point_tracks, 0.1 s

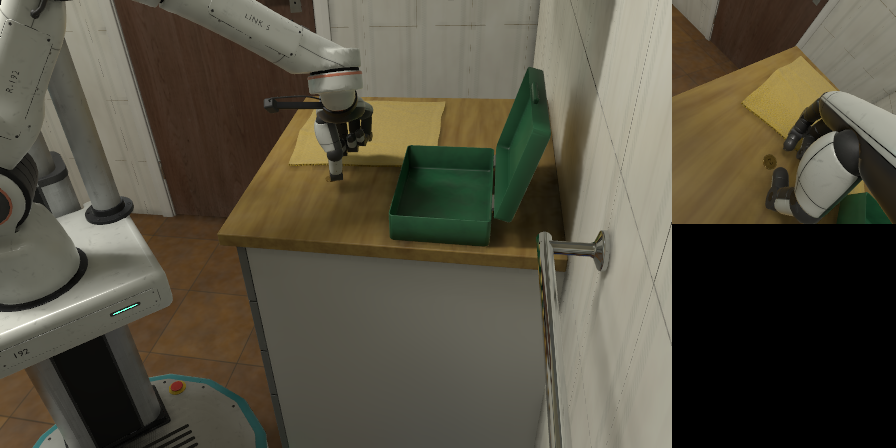R 3 -107 1202, 10 82 57, 1 -57 82, 16, tips 24 40 155, 24 92 157, 9 62 106, -14 57 94, -30 55 85. Camera 620, -9 -81 -57
0: (330.5, 115.6, 1.134)
1: (336.5, 174.5, 1.188)
2: (336.6, 165.7, 1.217)
3: (0.024, 0.040, 0.155)
4: (0.024, 0.092, 0.157)
5: (0.009, 0.062, 0.106)
6: (-0.014, 0.057, 0.094)
7: (-0.030, 0.055, 0.085)

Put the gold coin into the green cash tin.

0: (329.7, 116.2, 1.135)
1: (335.7, 175.0, 1.189)
2: (335.8, 166.2, 1.218)
4: (0.024, 0.093, 0.157)
5: (0.009, 0.061, 0.106)
6: (-0.014, 0.057, 0.093)
7: (-0.030, 0.055, 0.084)
